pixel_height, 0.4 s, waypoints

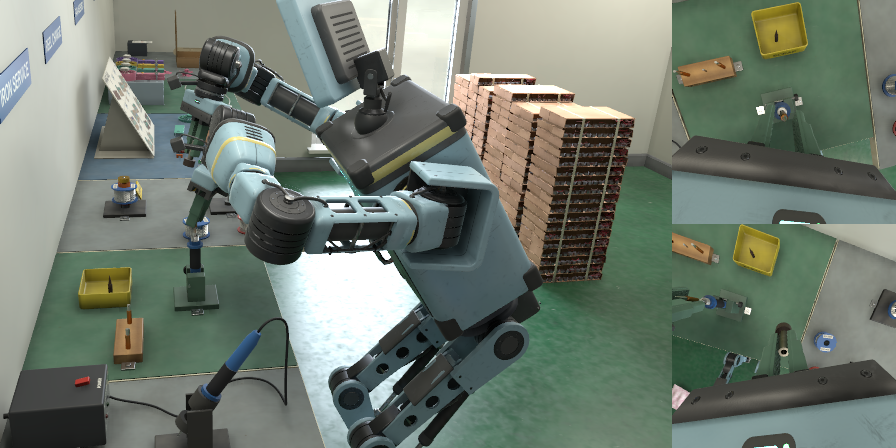R -289 456 1528, -26 95 -14, -69 -8 72, 11. L -250 541 1343, -36 93 6, 21 1 98, 26. Base. Camera 728, 2 37 93, 100 -6 0

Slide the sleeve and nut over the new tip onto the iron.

R192149273500500500489 L199198231 B500500500
